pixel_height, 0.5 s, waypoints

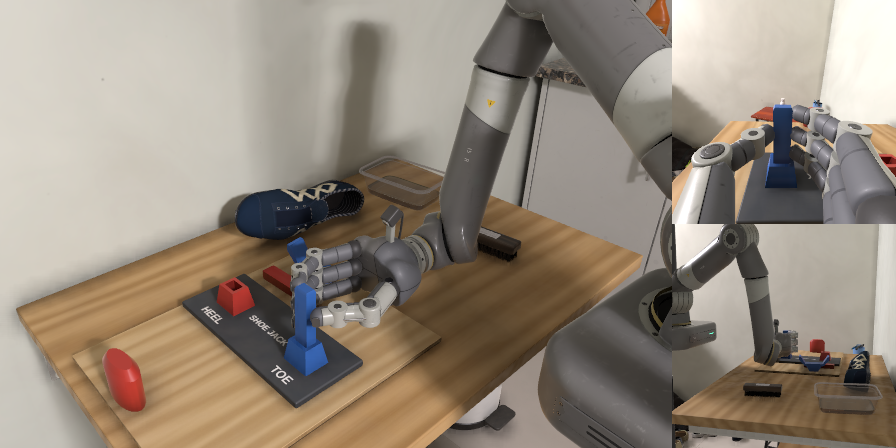R -33 484 635, -77 0 -64, -64 1 77, 18, tips 0 -24 175, 30 17 178, 0 18 178, -30 18 178. Base. Camera 588, 0 49 87, 100 1 0

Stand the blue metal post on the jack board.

R312307104500500499485t500522490i500489496m500487495r500486494 B500500500
